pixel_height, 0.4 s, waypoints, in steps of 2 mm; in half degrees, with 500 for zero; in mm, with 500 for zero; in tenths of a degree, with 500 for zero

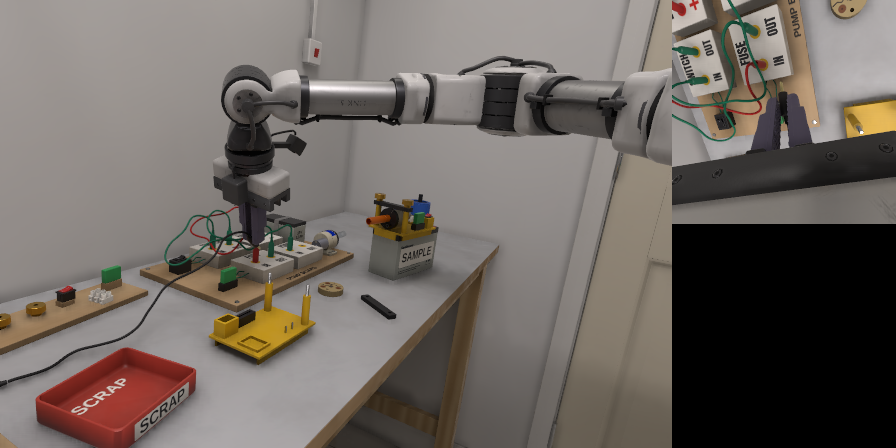R -114 191 687, 2 94 35, 85 16 -49, 10. Base. Camera 1079, 2 23 97, 100 -10 0

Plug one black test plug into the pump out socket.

R294220447458520527490 B500500500
